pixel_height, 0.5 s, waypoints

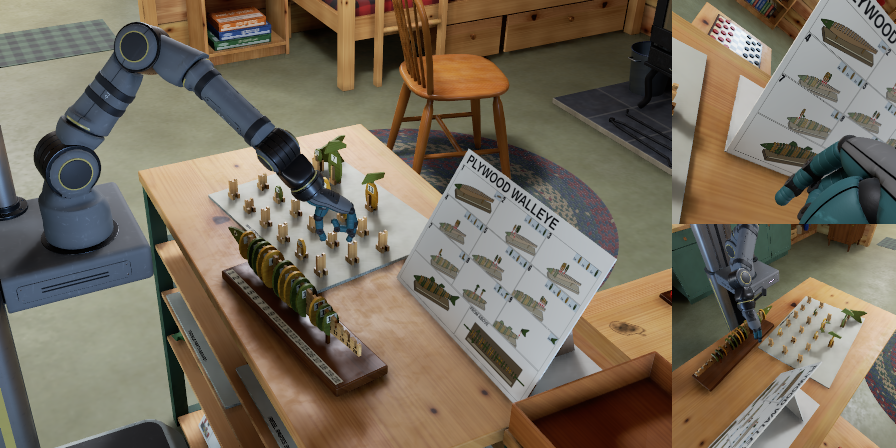R 1 923 1417, -1 100 1, 100 1 -7, 23, tips 13 14 104, 13 64 105, 6 36 62. Base. Camera 1059, 0 53 85, 100 0 0

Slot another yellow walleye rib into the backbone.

R341187134499576500501t500500500i500500500m500500500
